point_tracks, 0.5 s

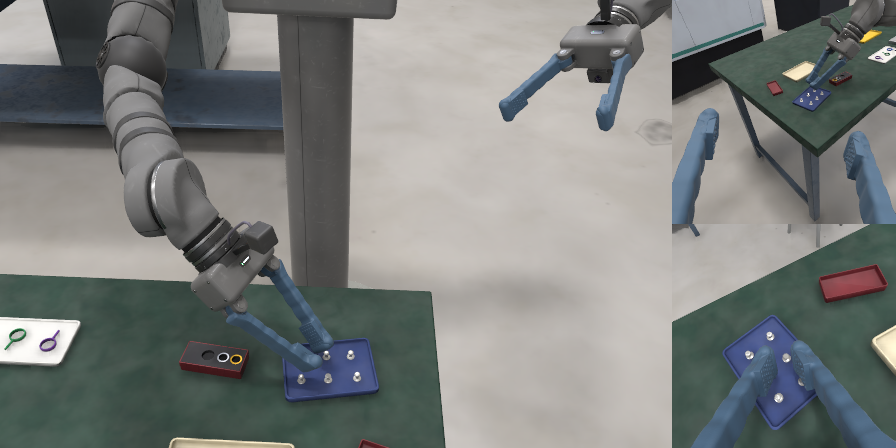R -27 153 755, 65 73 21, -41 57 -71, 15. L 287 -147 825, -60 72 -36, -67 -20 71, 124. Camera 639, 0 -78 -62
0: (244.4, 278.9, 0.730)
1: (318.6, 339.4, 0.767)
2: (305.7, 360.4, 0.742)
10: (593.7, 54.7, 0.868)
11: (505.5, 107.6, 0.877)
12: (606.3, 115.7, 0.774)

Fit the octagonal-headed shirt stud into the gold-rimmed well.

0: (262.3, 299.4, 0.741)
1: (334.4, 359.0, 0.777)
2: (322.0, 380.1, 0.751)
10: (593.7, 54.7, 0.868)
11: (505.5, 107.5, 0.877)
12: (606.2, 115.6, 0.774)
